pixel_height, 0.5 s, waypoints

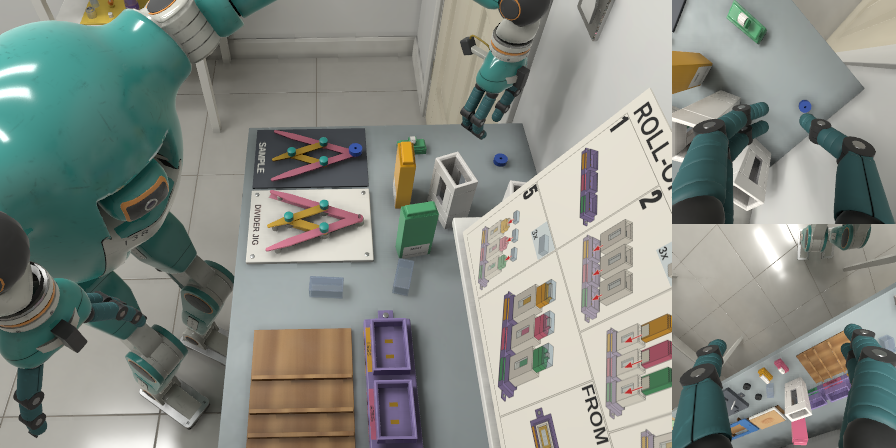R -283 613 244, 0 100 0, 49 0 87, 126, tips 0 -75 146, 12 74 147, -12 74 147. L 257 704 719, -1 100 0, 77 0 64, 34, tips 0 26 146, 12 -25 147, -12 -25 147. Base. Camera 823, 0 81 58, 100 1 0

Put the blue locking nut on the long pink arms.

R085365210 L503151027500462500500t500500500i500500500m500500500 B500500500
